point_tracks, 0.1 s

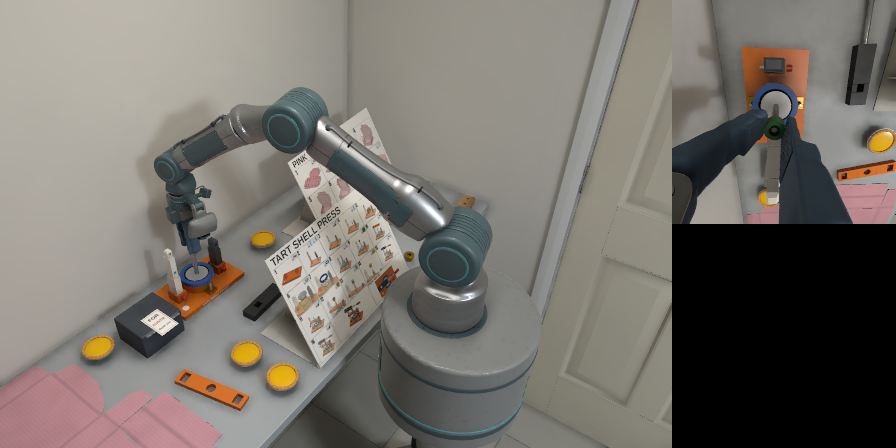R -371 61 1529, 3 82 57, 61 44 -66, 22. Base. Camera 1119, 0 -80 -60
0: (184.3, 208.1, 1.461)
1: (188.9, 242.8, 1.543)
2: (196.1, 250.3, 1.515)
base: (0.000, 0.000, 0.000)

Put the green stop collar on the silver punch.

0: (184.7, 209.3, 1.463)
1: (191.0, 245.8, 1.539)
2: (194.6, 249.5, 1.525)
